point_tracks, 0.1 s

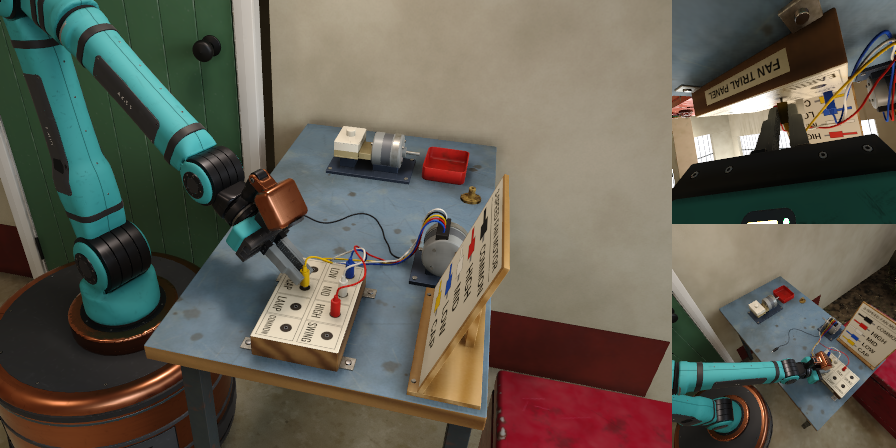R -58 80 949, 67 73 -15, 60 -42 68, 13. Camera 650, 2 -84 -54
0: (251.6, 218.7, 0.967)
1: (292.8, 276.7, 0.938)
2: (305.7, 267.1, 0.960)

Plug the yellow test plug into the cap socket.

0: (252.2, 225.7, 0.975)
1: (295.4, 281.8, 0.951)
2: (303.2, 275.9, 0.964)
